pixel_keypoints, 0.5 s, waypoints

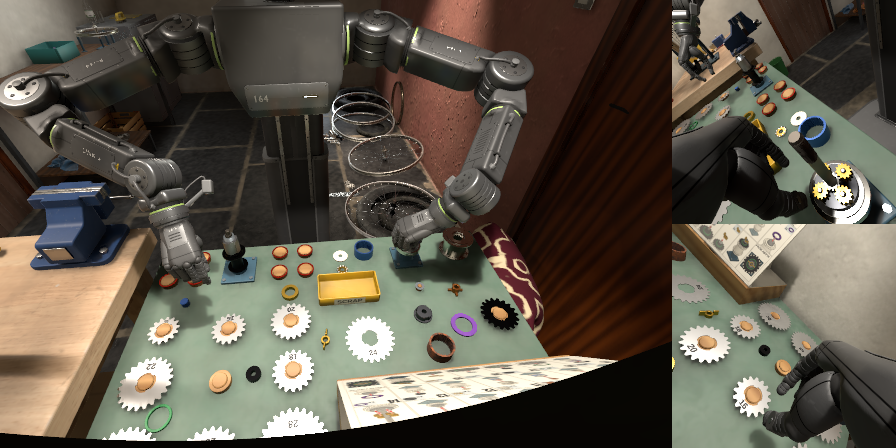R -254 98 604, 12 71 69, 37 61 -70, 10, tips 13 23 105, 13 55 105, 5 37 62, -9 34 55, -18 33 50. L 165 45 726, 0 64 77, 100 -3 3, 18, tips 12 -19 105, 12 -61 106, 5 -37 62, -8 -34 56, -18 -33 50. Base. Camera 1404, 0 -75 -66

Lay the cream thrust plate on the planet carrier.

R341509500370563503371582497t500500500i500500500m500500499r500500499l501500499 L579476500586525501552527499t500529498i501473497m500500499r500500499l500500500 B500500500
